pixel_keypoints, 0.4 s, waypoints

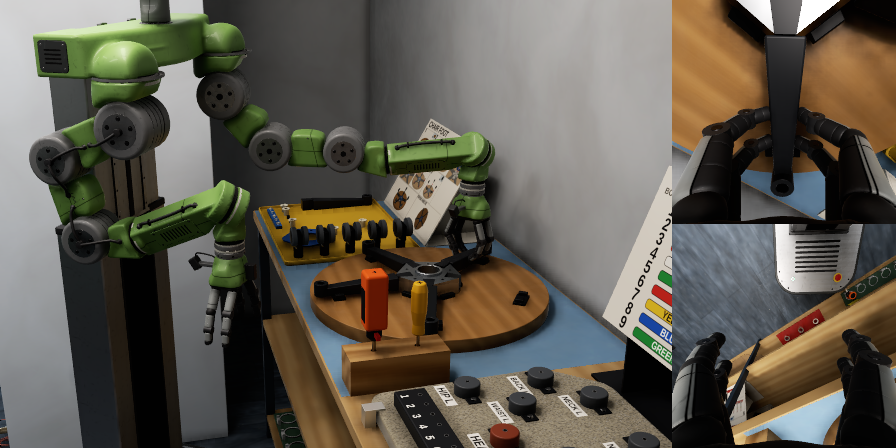R -206 201 1687, 1 95 32, 32 -30 90, 126, tips 18 -74 147, 18 74 147, -18 74 147, -18 -74 147. L 320 71 2036, -2 96 28, -76 -20 62, 24, tips 19 19 146, 18 -20 146, -18 -19 146, -18 18 146. Base. Camera 782, -1 -95 -32

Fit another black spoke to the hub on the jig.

R395564500381670500412626500 L633474501624543499635547503t500501500i500501500m500501500r500499500 B500500500
